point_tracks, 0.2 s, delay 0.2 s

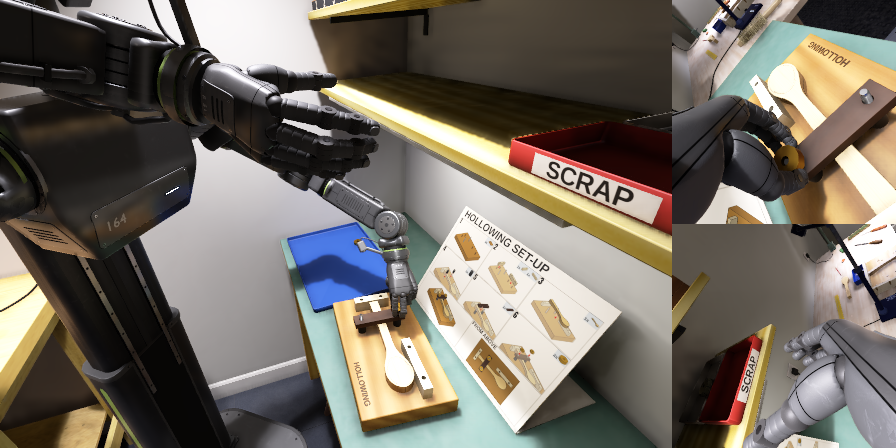R 7 -103 295, 93 -10 34, 32 69 -65, 81, tips 13 -10 103, 18 89 104, 3 90 105, -11 90 102, -24 88 86. L 146 204 841, 8 85 52, -11 -51 85, 21, tips 15 -23 104, 21 -56 105, 5 -58 105, -8 -34 51, -17 -33 46. Base. Camera 703, -8 -87 -49
0: (192.7, 100.7, 0.254)
1: (325.6, 79.3, 0.328)
2: (365.0, 133.8, 0.262)
3: (0.013, -0.010, 0.103)
4: (0.018, 0.089, 0.104)
5: (0.003, 0.090, 0.105)
6: (-0.011, 0.090, 0.102)
7: (-0.024, 0.088, 0.086)
10: (395.5, 267.9, 0.779)
11: (392.8, 300.3, 0.859)
12: (397.2, 312.5, 0.824)
13: (0.015, -0.023, 0.104)
14: (0.021, -0.056, 0.105)
15: (0.005, -0.058, 0.105)
16: (-0.008, -0.034, 0.051)
17: (-0.017, -0.033, 0.046)
base: (0.000, 0.000, 0.000)

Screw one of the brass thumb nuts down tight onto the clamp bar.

0: (196.0, 100.0, 0.256)
1: (327.5, 79.0, 0.330)
2: (367.1, 132.9, 0.264)
10: (396.3, 266.1, 0.781)
11: (396.6, 302.2, 0.850)
12: (395.3, 309.7, 0.828)
13: (0.012, -0.034, 0.101)
14: (0.019, -0.050, 0.104)
15: (0.005, -0.052, 0.103)
16: (-0.008, -0.033, 0.049)
17: (-0.017, -0.033, 0.045)
base: (0.000, 0.000, 0.001)
